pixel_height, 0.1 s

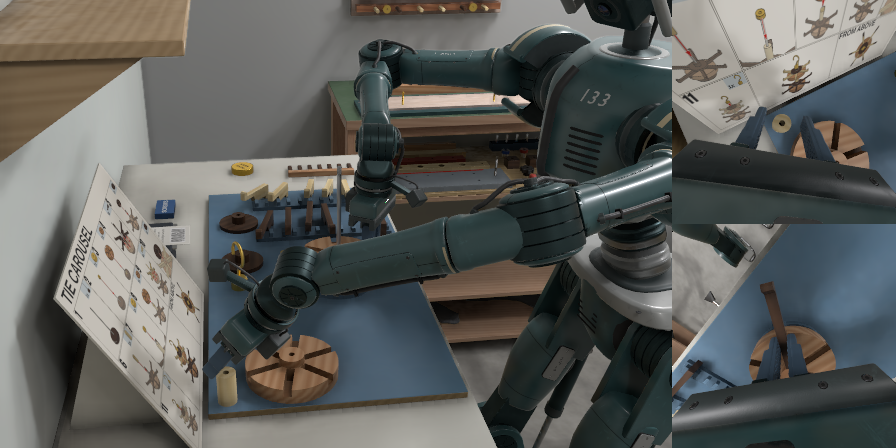R 64 674 1250, -3 100 2, -38 0 -92, 11. L -151 669 927, -52 80 30, 51 1 86, 48. Base. Camera 756, 0 44 90, 100 -1 0

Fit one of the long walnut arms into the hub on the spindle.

R369252082500500500515 L224357087 B500500500
